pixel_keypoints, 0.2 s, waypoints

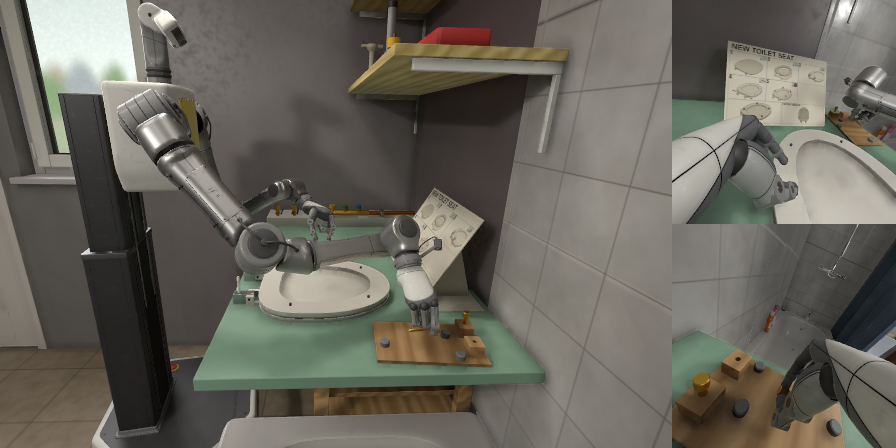R 216 243 773, 21 95 25, 0 26 -97, 1, tips 18 39 122, 19 64 123, 7 48 68, -11 47 60. L -47 44 1161, 3 89 -46, -100 -1 -7, 16, tips 15 -28 135, 16 -73 136, 7 -47 80, -11 -43 72. Base. Camera 1281, 2 -95 -30

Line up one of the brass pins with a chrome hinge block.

R585586500591653496594659504t501512495i502488495m500500500r500500500 L485473500481517500489517500t500500500i500500500m500500500r500499499 B500500500
